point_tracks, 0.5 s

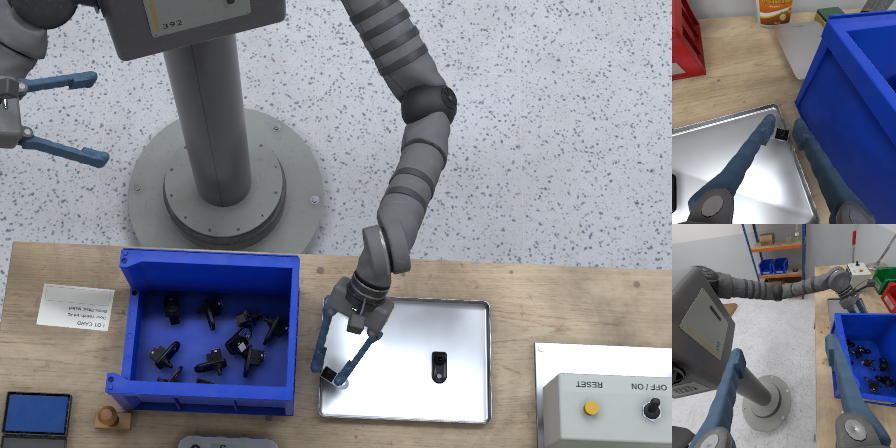R -369 -160 1562, 84 2 55, 21 91 -35, 124. L -10 245 1733, -36 82 44, -88 -46 14, 28. Camera 1782, 3 -34 -94
0: (13.4, 112.0, 1.496)
1: (86.8, 77.2, 1.587)
2: (98.9, 160.1, 1.537)
10: (355.4, 312.4, 1.680)
11: (316.9, 361.1, 1.737)
12: (341.9, 374.7, 1.730)

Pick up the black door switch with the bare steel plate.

0: (13.4, 111.9, 1.496)
1: (86.8, 77.1, 1.587)
2: (98.9, 160.0, 1.537)
10: (353.7, 316.5, 1.695)
11: (315.7, 365.0, 1.751)
12: (340.5, 378.4, 1.744)
